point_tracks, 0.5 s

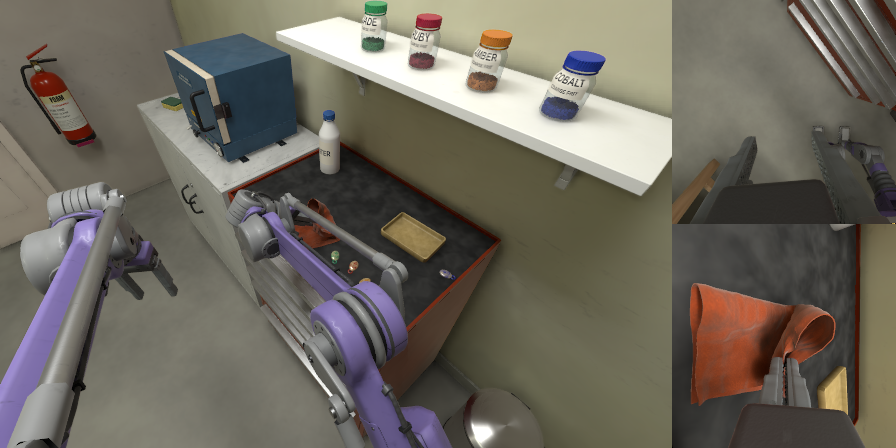R -68 -8 904, 54 9 83, 62 -71 -33, 2. L -364 137 648, -1 66 75, 99 -9 9, 55. Camera 1603, 0 -69 -72
0: (281.7, 215.3, 0.804)
1: (308.5, 223.0, 0.908)
2: (313.2, 217.3, 0.900)
10: (125.9, 256.2, 0.557)
11: (173.7, 288.8, 0.651)
12: (135.0, 292.6, 0.644)

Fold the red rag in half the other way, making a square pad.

0: (274.6, 224.9, 0.815)
1: (304.2, 228.9, 0.916)
2: (307.9, 223.8, 0.908)
10: (125.8, 256.2, 0.557)
11: (173.7, 288.8, 0.651)
12: (135.0, 292.6, 0.644)
